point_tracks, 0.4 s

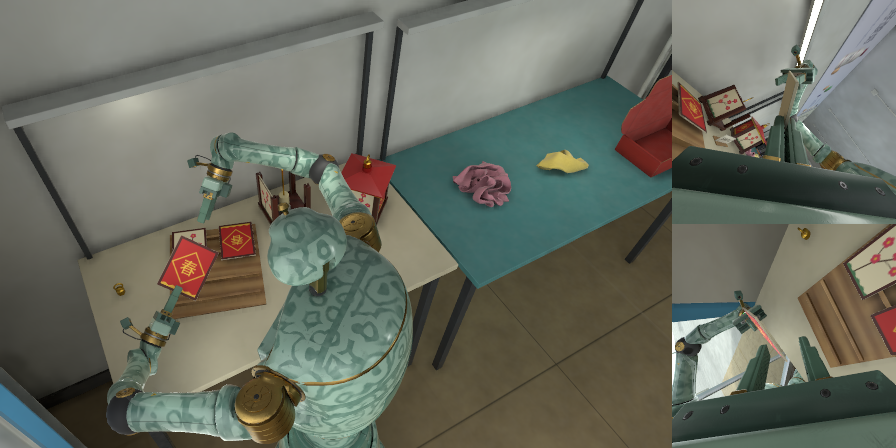R -375 -21 1483, -35 91 20, 4 -20 98, 40. L -439 184 1439, 37 -89 24, 38 -9 -92, 3. Base. Camera 1445, 3 -64 -77
0: (216.4, 176.6, 1.459)
1: (200.4, 217.8, 1.453)
2: (206.4, 213.8, 1.512)
10: (156.5, 330.2, 1.409)
11: (176.8, 289.4, 1.428)
12: (175.9, 289.2, 1.449)
base: (0.000, 0.000, 0.000)

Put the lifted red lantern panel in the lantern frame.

0: (226.9, 191.7, 1.496)
1: (206.9, 228.1, 1.448)
2: (205.3, 228.2, 1.505)
10: (152.7, 329.2, 1.404)
11: (176.7, 290.1, 1.423)
12: (176.0, 289.6, 1.442)
base: (0.000, 0.000, 0.001)
